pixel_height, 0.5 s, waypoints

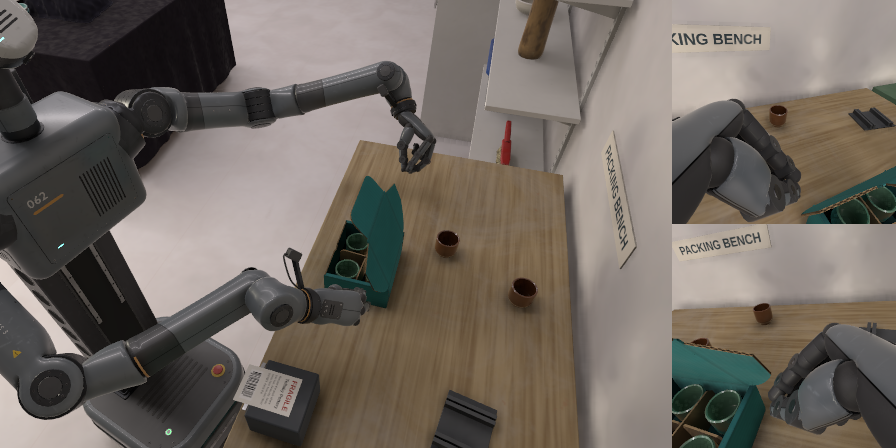R 31 797 562, 22 69 69, 95 2 -32, 0, tips 16 42 123, 24 53 125, 6 52 124, -13 41 61. L 178 721 883, -28 74 -61, -90 2 43, 0, tips 16 -36 123, 23 -47 124, 6 -49 123, -13 -41 61. Base. Camera 941, 0 72 69, 100 0 0

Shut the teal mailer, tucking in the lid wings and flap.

R355264115500516477500t501504498i500498500m500500500r500500501 L421171281497531468500t501498500i500497500m500500500r500500500 B500500500
